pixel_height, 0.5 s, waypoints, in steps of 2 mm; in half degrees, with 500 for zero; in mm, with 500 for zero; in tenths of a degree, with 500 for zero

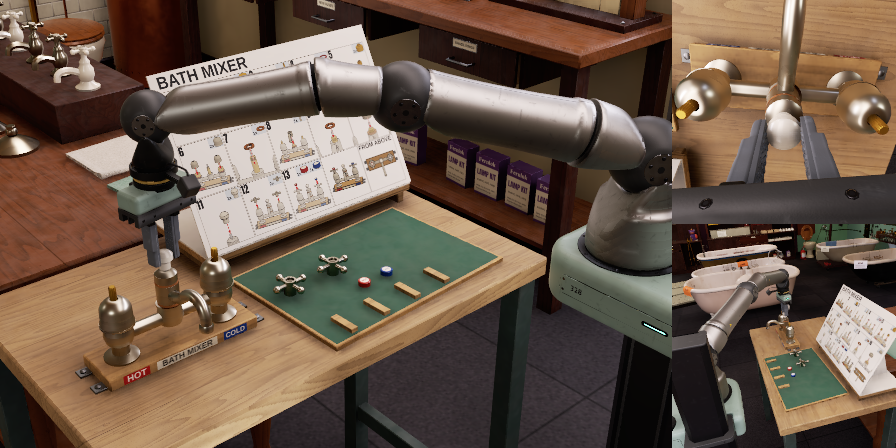R -273 690 1219, 0 100 0, -65 0 -76, 26. Base. Camera 1680, -1 47 89, 100 1 0

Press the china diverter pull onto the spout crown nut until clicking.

R163260489500500500474 B500500500
